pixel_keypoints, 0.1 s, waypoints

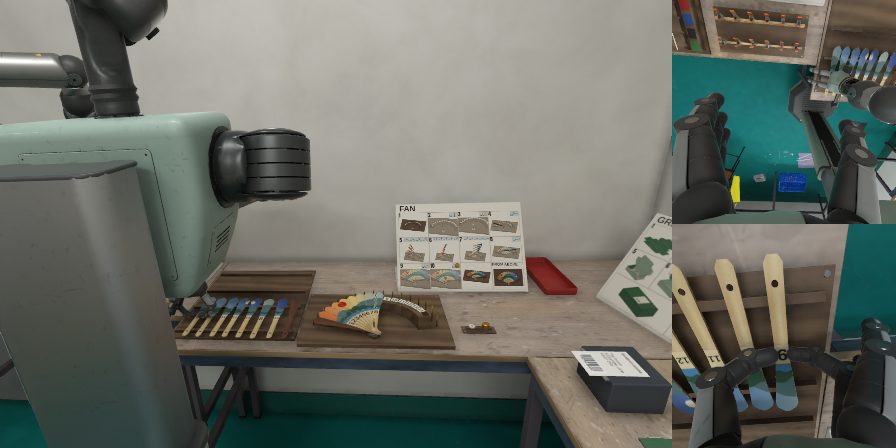R -424 286 1126, 3 94 34, -100 0 9, 8, tips 0 -15 129, 23 89 140, 0 10 130, -23 89 139. L -649 -97 1022, 5 94 32, 99 -2 -11, 126, tips 0 76 145, 23 -74 147, 0 -74 147, -23 -74 147. Base. Camera 632, -5 -94 -33

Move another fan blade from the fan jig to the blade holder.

R355588502364640502359640501t500501499i500501499m500498498r500500500 L255381499291445500243448500 B500500500
